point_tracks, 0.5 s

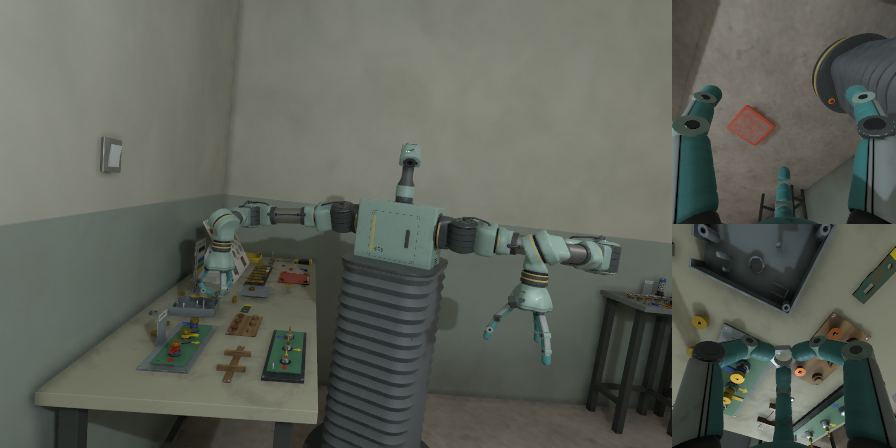R -385 231 1201, -13 99 10, 99 12 8, 21, tips 0 -19 132, 16 9 132, -16 8 132. L 461 293 919, -12 99 11, -92 -15 36, 142, tips 0 82 147, 71 -41 147, -71 -41 147. Base. Camera 488, 11 -99 -11
0: (219.2, 258.4, 1.189)
1: (209.1, 294.1, 1.199)
2: (221.9, 295.4, 1.203)
3: (0.000, -0.019, 0.132)
4: (0.016, 0.009, 0.132)
5: (-0.016, 0.008, 0.132)
10: (530.2, 294.9, 0.906)
11: (486.8, 333.6, 0.948)
12: (559.3, 350.8, 0.890)
13: (0.000, 0.082, 0.147)
14: (0.071, -0.041, 0.147)
15: (-0.071, -0.041, 0.147)
base: (0.000, 0.000, 0.000)

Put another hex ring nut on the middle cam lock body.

0: (252.6, 268.8, 1.106)
1: (245.7, 308.6, 1.108)
2: (253.4, 307.4, 1.126)
3: (0.000, -0.016, 0.130)
4: (0.011, 0.006, 0.129)
5: (-0.010, 0.005, 0.128)
10: (530.4, 295.0, 0.905)
11: (486.8, 333.6, 0.948)
12: (559.3, 350.9, 0.889)
base: (0.000, 0.000, 0.001)
